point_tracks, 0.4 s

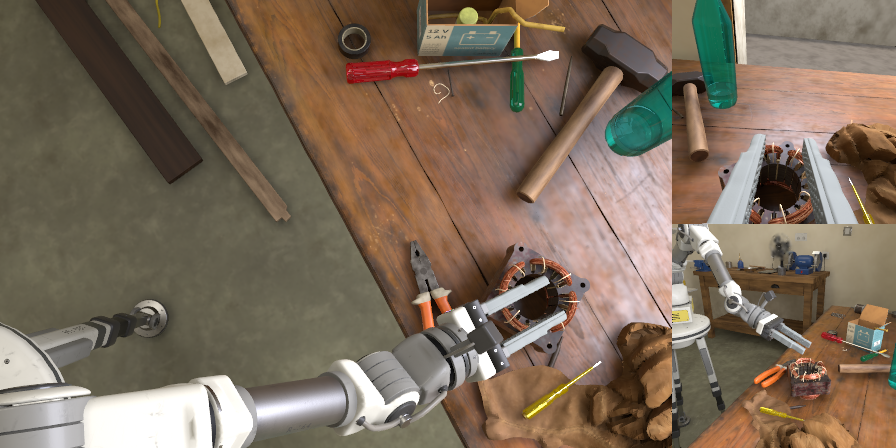R 253 93 783, 84 -33 43, 42 90 -14, 34. Camera 1693, 0 -15 -99
0: (469.6, 341.2, 0.732)
1: (534.4, 280.2, 0.786)
2: (555.3, 321.3, 0.779)

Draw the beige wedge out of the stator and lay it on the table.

0: (472.4, 334.4, 0.765)
1: (539.6, 286.6, 0.817)
2: (549.2, 305.4, 0.814)
